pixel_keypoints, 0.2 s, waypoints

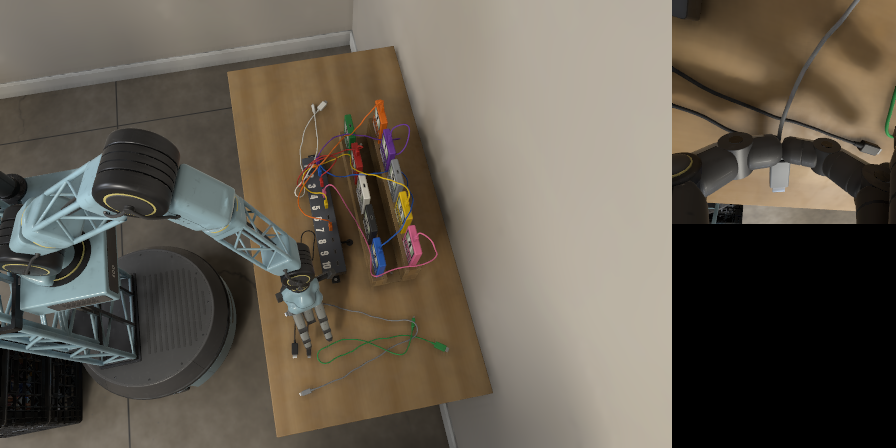R -92 237 1389, 1 51 86, 42 78 -47, 0, tips 0 -13 158, 30 106 171, 0 7 160, -30 102 173. Base. Camera 1420, 0 -35 -94

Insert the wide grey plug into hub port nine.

R454558512462580512463590511t500505497i500503498m500492495r500494503 B500500500
